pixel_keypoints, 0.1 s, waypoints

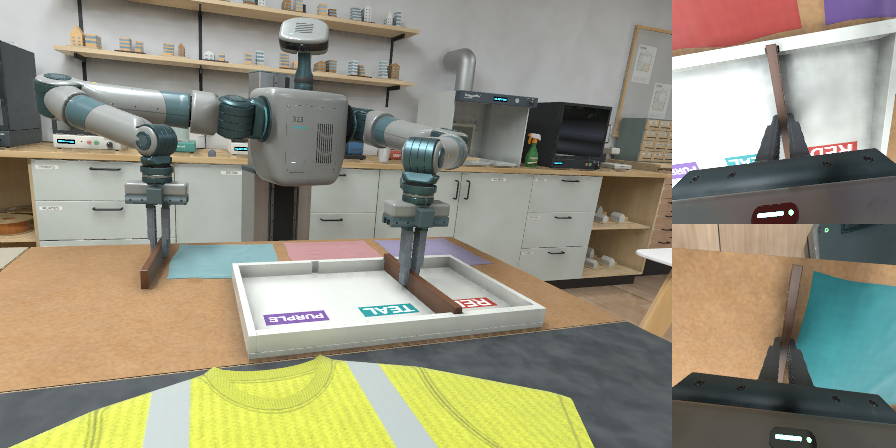R -417 65 987, -7 97 24, 97 1 24, 13. L 155 115 886, -6 97 24, 95 -1 31, 13. Base. Camera 343, 6 -97 -23

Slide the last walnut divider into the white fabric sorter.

R322454495320529497329529494 L577497500583577503559579495 B500500500
